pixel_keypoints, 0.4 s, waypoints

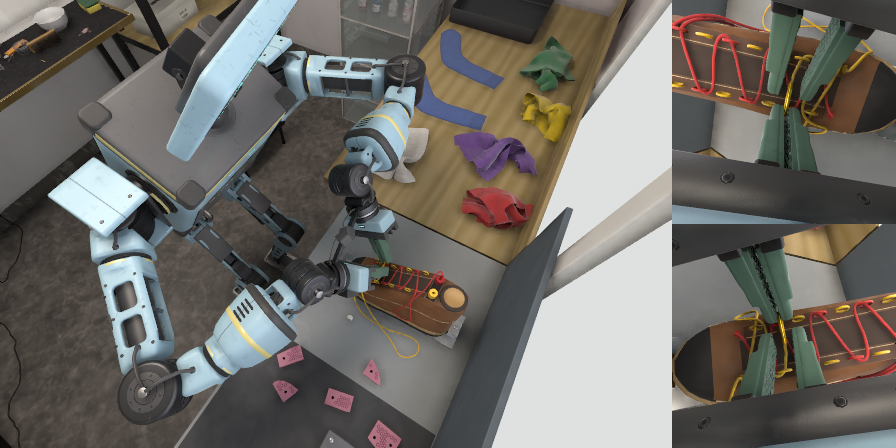R 99 107 795, 75 -1 66, 66 7 -75, 18. L 114 76 806, 41 80 44, -66 -7 75, 3. Base. Camera 876, -4 -49 -87

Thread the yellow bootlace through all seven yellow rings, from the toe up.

R504577503537567502549571503 L529485500545546497550547504 B500500500
